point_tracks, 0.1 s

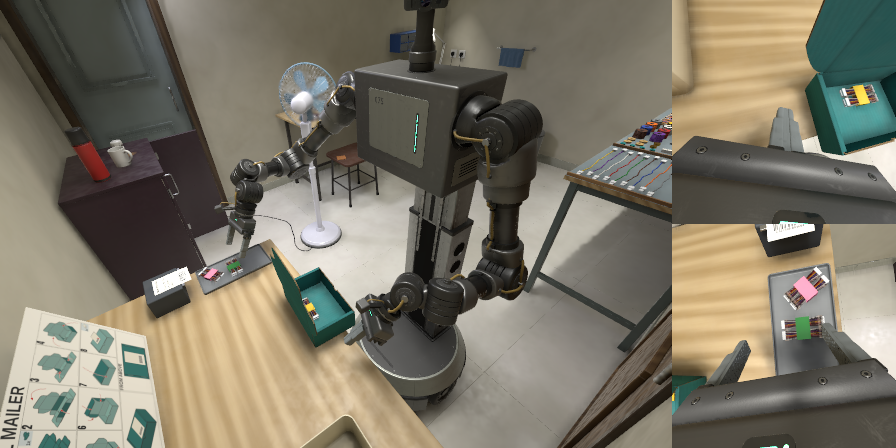R -357 85 1068, -30 93 23, -64 -37 67, 100. L 35 297 771, -63 68 38, -15 -58 80, 0. Base. Camera 1584, -8 -80 -60
0: (242.4, 215.4, 1.040)
1: (242.0, 254.3, 1.027)
2: (227.9, 239.9, 1.108)
10: (380.7, 311.9, 0.726)
11: (348.0, 335.2, 0.779)
12: (349.5, 342.1, 0.763)
base: (0.000, 0.000, 0.000)

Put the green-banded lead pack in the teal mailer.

0: (237.9, 224.6, 1.062)
1: (235.7, 262.7, 1.056)
2: (224.6, 245.7, 1.139)
10: (380.7, 311.9, 0.726)
11: (348.0, 335.1, 0.779)
12: (349.5, 342.0, 0.763)
